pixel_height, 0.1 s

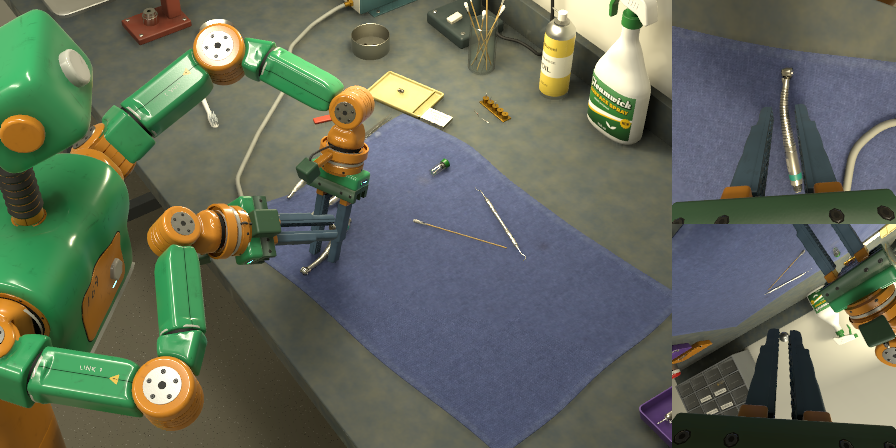R -54 1060 1063, 79 43 43, -17 -53 83, 9. L -62 1197 1155, -20 93 -30, -84 -1 55, 22. Camera 1215, -3 70 71, 100 4 0

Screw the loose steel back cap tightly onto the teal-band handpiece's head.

R325227156500500500497 L324249016500500500500
